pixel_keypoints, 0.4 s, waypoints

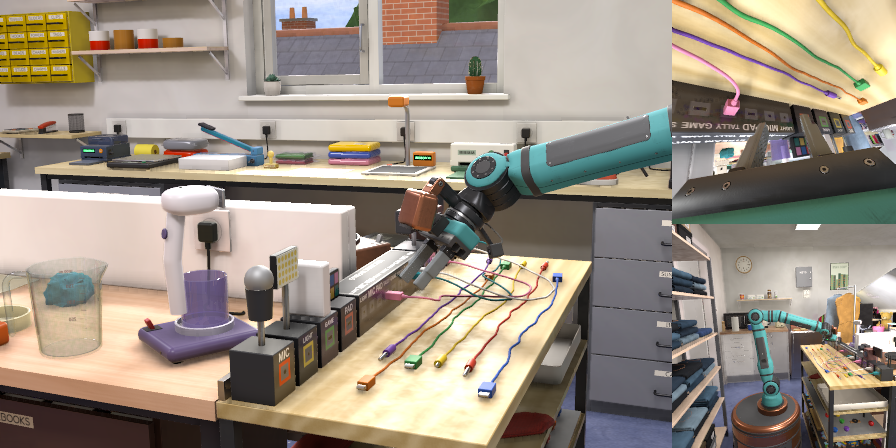R 137 95 1479, -64 76 -11, 36 17 -92, 45. Base. Camera 471, -3 -98 -19

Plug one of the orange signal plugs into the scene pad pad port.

R579529418535619385568628396 B500500500
